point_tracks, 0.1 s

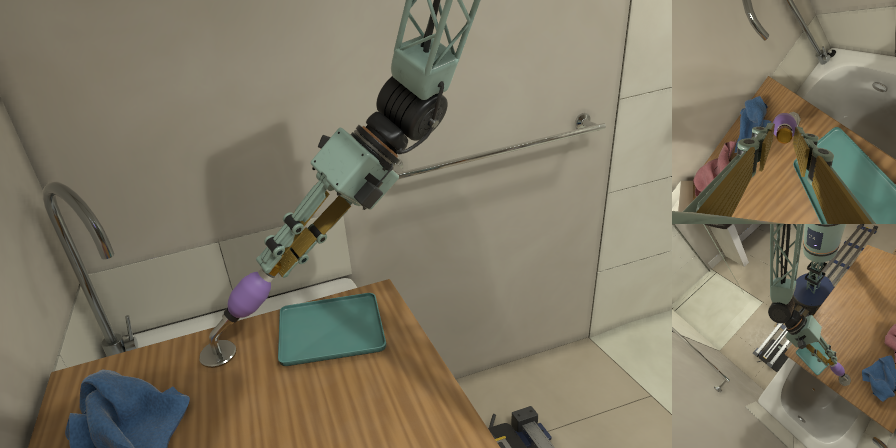R -98 60 902, -65 74 18, 50 23 84, 36. Base. Camera 638, -14 -87 -48
0: (323.1, 206.0, 0.880)
1: (268.4, 255.2, 0.878)
2: (287.7, 260.9, 0.925)
base: (0.000, 0.000, 0.000)

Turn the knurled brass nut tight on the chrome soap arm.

0: (323.0, 206.0, 0.879)
1: (271.8, 259.2, 0.875)
2: (284.4, 257.1, 0.929)
